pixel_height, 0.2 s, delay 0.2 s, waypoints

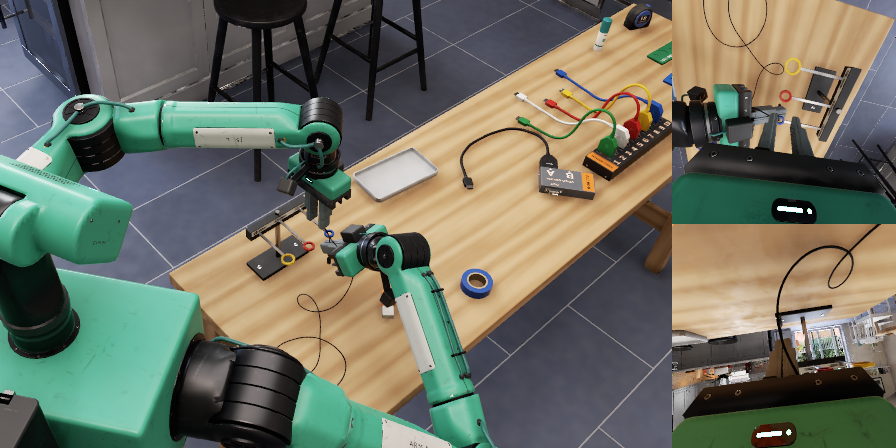R 32 1038 936, -59 57 57, -70 0 -72, 0. L 9 943 921, 1 100 0, -71 1 71, 20. Base. Camera 1119, 3 72 69, 100 -4 0

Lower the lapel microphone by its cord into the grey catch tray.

R347239086500500500500 L310199220500499501500 B500499500
